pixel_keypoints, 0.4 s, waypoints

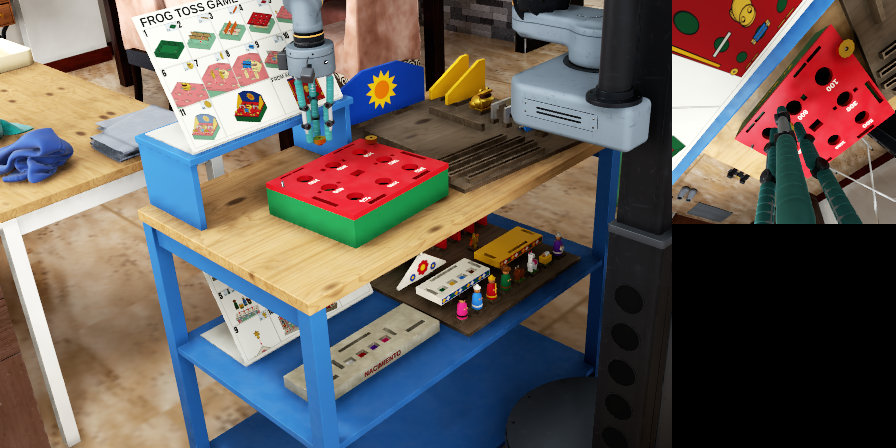R -38 -197 1818, 8 88 46, 77 -35 53, 31. Base. Camera 816, -8 -88 -46

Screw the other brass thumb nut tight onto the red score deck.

R443302467446385471452380464 B500500500
